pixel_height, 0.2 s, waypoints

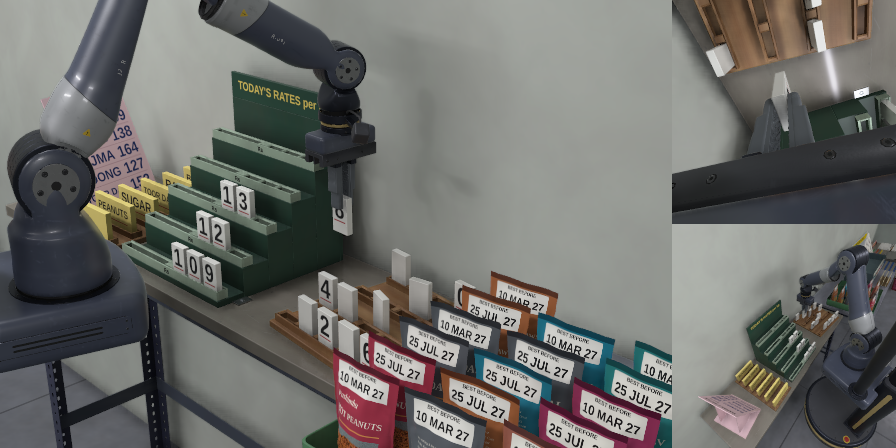R -2 579 1572, 0 100 0, -78 1 -62, 11. Base. Camera 762, -1 37 93, 100 2 0

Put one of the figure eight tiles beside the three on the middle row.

R313190188500496500489 B500500500
